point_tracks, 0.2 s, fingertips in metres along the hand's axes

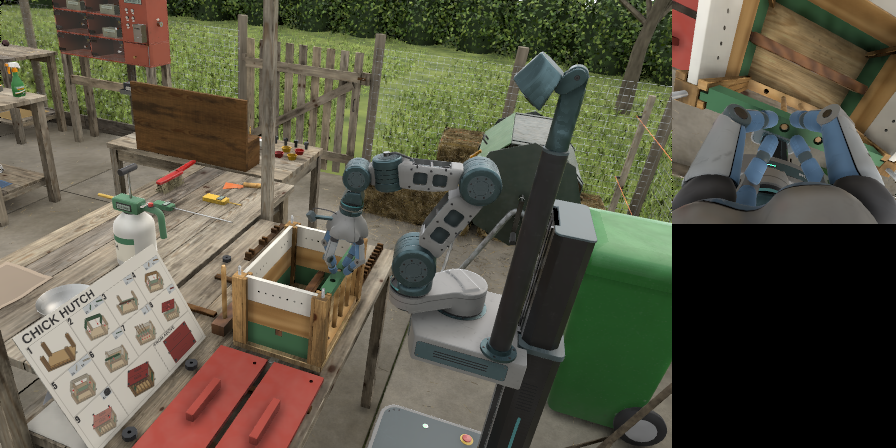R 11 109 1346, -16 88 45, 65 -25 72, 30, tips 0 -24 157, 24 0 157, 0 25 157, -25 0 158. Base. Camera 950, 8 -89 -45
0: (346.8, 224.4, 1.292)
1: (332.9, 266.6, 1.328)
2: (345.1, 260.9, 1.364)
3 thumb: (0.000, -0.024, 0.157)
4 index: (0.024, 0.000, 0.157)
5 middle: (0.000, 0.025, 0.157)
6 ring: (-0.025, 0.000, 0.158)
base: (0.000, 0.000, 0.000)

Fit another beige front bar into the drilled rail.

0: (346.9, 223.3, 1.291)
1: (332.6, 265.8, 1.326)
2: (345.5, 259.8, 1.364)
5 middle: (0.000, 0.028, 0.157)
